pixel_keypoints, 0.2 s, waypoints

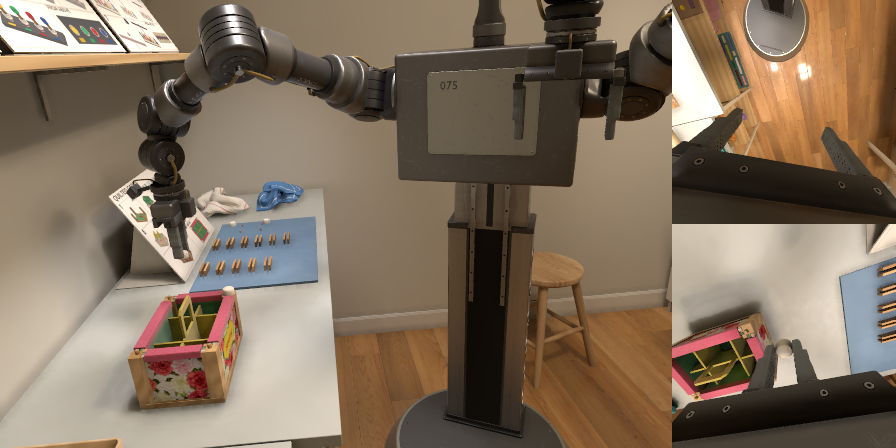R -337 56 1042, 8 93 35, 3 -35 94, 24. L 332 -137 703, 8 94 34, 91 8 -41, 110. Base. Camera 576, -8 -94 -34

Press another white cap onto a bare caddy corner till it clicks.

R315475437326561449330554429 L731230501 B500500500
